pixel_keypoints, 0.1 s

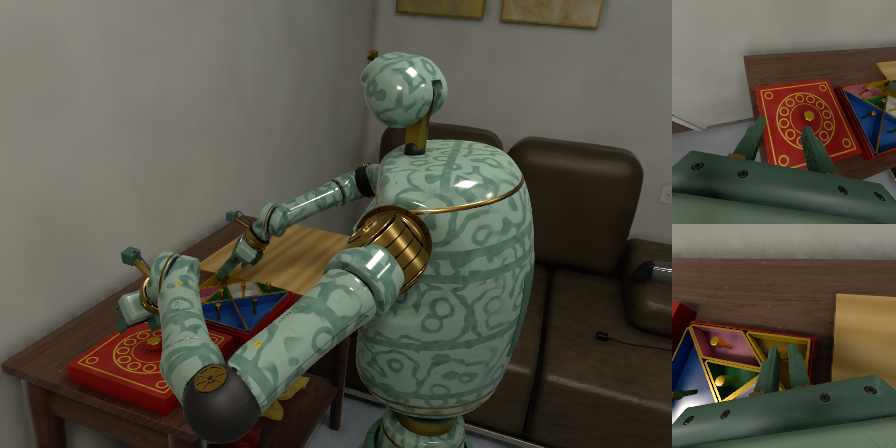R -301 128 1534, -69 66 29, 1 -38 92, 13. L -368 180 1073, -53 45 72, 72 -21 67, 50. Base. Camera 1529, 6 -93 -37

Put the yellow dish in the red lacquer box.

R416527500384579492389563508 L322608500
